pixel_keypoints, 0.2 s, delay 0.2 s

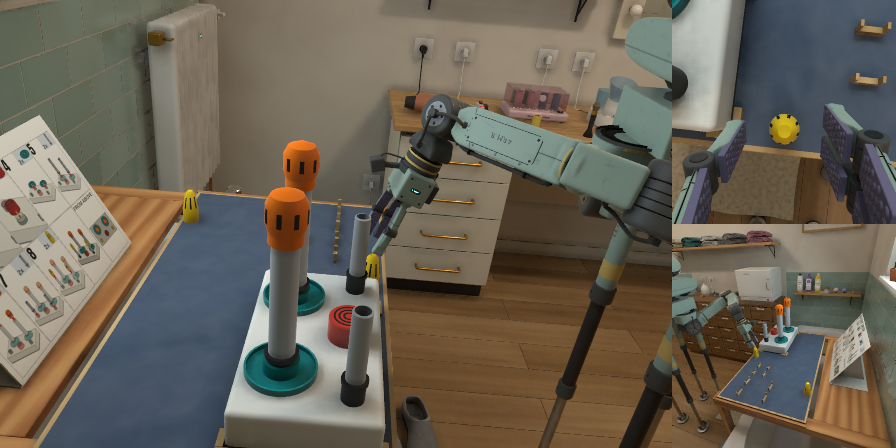R 77 23 1018, -45 81 39, -7 -46 88, 58. Base. Camera 603, 8 -89 -46

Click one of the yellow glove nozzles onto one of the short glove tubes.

R571451508542545511537517506 B500500500
